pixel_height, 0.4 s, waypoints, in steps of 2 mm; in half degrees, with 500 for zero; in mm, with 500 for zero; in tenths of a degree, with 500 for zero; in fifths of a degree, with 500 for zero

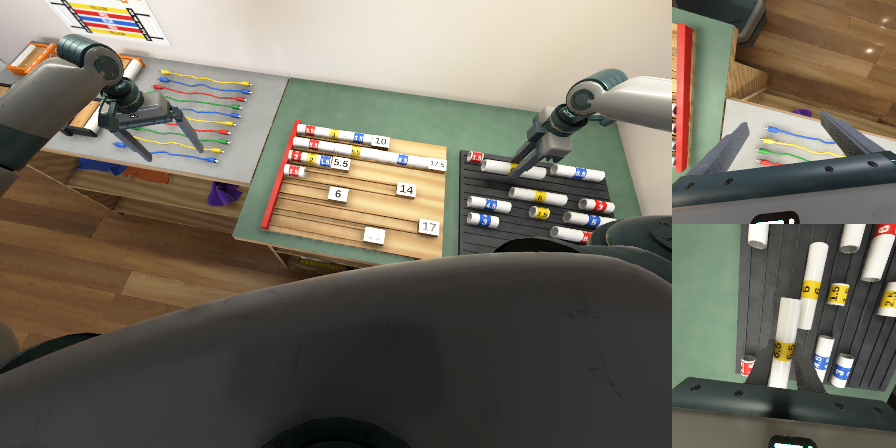R 518 639 436, 1 100 0, -19 0 -98, 32. L -446 586 454, 0 100 0, -98 0 -21, 128. Base. Head -12 68. Camera 1533, 0 93 38, 100 0 0

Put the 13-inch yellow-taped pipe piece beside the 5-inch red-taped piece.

R457166447500500501490 L173151474 B500500500 E501500
